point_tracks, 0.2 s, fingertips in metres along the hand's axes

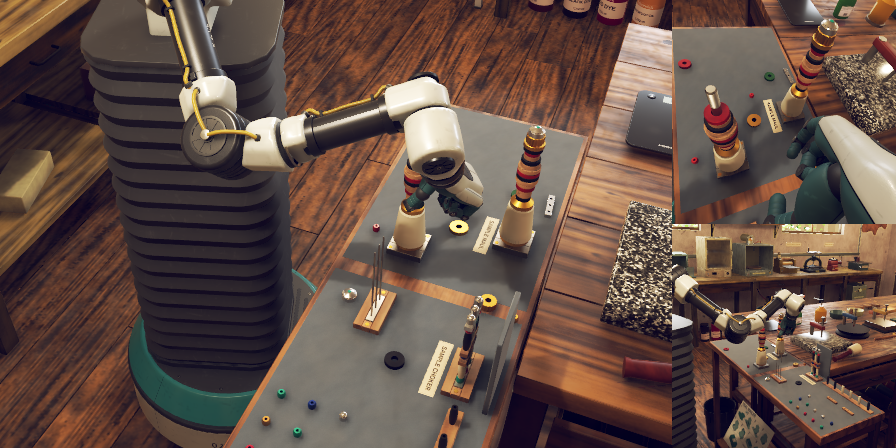R 149 -27 1300, -34 54 77, 87 -14 48, 25, tips 17 19 107, 17 75 108, 6 43 74, -10 40 66, -21 39 59. Base. Camera 1895, 1 -74 -67
0: (465.5, 159.4, 1.208)
1: (418.6, 207.6, 1.289)
2: (442.1, 203.9, 1.311)
3 thumb: (0.017, 0.019, 0.107)
4 index: (0.017, 0.075, 0.108)
5 middle: (0.006, 0.043, 0.074)
6 ring: (-0.010, 0.040, 0.066)
7 little: (-0.021, 0.039, 0.059)
base: (0.000, 0.000, 0.000)

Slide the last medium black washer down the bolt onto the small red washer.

0: (450.9, 201.1, 1.187)
1: (410.5, 248.2, 1.274)
2: (436.6, 244.5, 1.291)
3 thumb: (0.017, 0.018, 0.107)
5 middle: (0.007, 0.043, 0.073)
7 little: (-0.021, 0.039, 0.060)
